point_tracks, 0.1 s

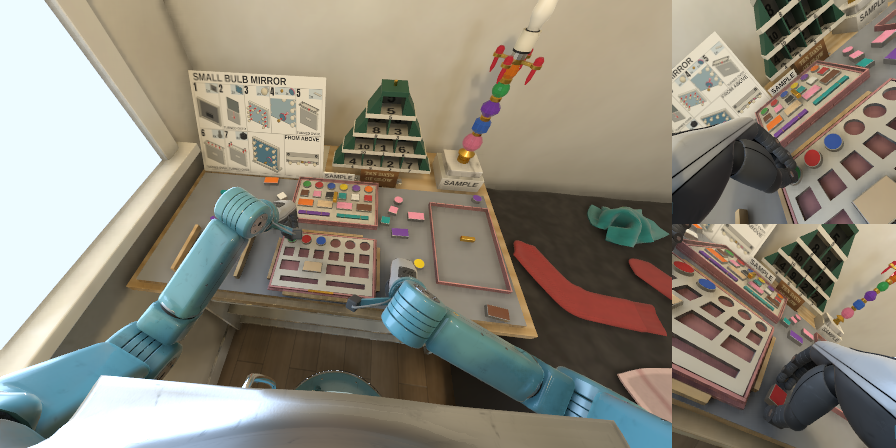R 131 150 551, 1 57 82, 34 -77 53, 35, tips 15 21 125, 21 72 126, 4 72 125. L -114 25 614, 7 64 77, -12 77 -63, 0, tips 15 -39 124, 21 -52 125, 5 -53 125. Base. Head 4 54. Camera 1330, 0 -59 -81
0: (403.3, 265.8, 0.452)
1: (388.7, 298.8, 0.536)
2: (393.9, 276.9, 0.565)
3: (0.015, 0.021, 0.125)
4: (0.021, 0.072, 0.126)
5: (0.004, 0.072, 0.125)
10: (279.3, 199.8, 0.522)
11: (290.2, 235.9, 0.608)
12: (292.0, 229.8, 0.620)
13: (0.015, -0.039, 0.124)
14: (0.021, -0.052, 0.125)
15: (0.005, -0.053, 0.125)
base: (0.000, 0.000, 0.000)
head: (0.071, 0.942)

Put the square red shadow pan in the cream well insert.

0: (403.3, 265.8, 0.452)
1: (389.2, 296.7, 0.539)
2: (393.5, 278.8, 0.563)
3: (0.015, 0.027, 0.125)
4: (0.021, 0.066, 0.126)
5: (0.005, 0.067, 0.125)
10: (278.5, 196.8, 0.522)
11: (288.3, 236.1, 0.602)
12: (292.2, 224.8, 0.625)
13: (0.015, -0.028, 0.124)
14: (0.021, -0.065, 0.125)
15: (0.005, -0.065, 0.125)
head: (0.074, 0.941)
